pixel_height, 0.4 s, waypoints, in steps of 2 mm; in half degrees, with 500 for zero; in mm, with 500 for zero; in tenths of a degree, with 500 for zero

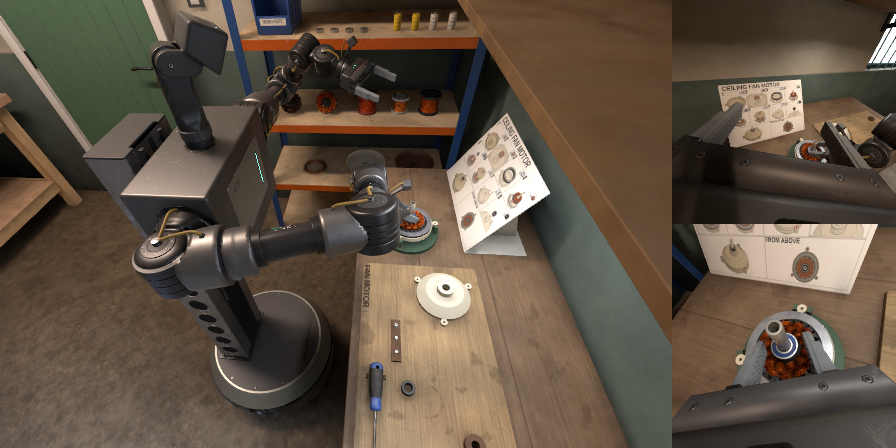R 206 734 727, 68 67 29, 40 0 -92, 52. L 126 422 959, 85 22 -48, -52 13 -85, 110. Base. Camera 1628, -3 73 68, 100 4 0

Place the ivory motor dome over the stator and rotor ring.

R409223460500492499514 L383086603
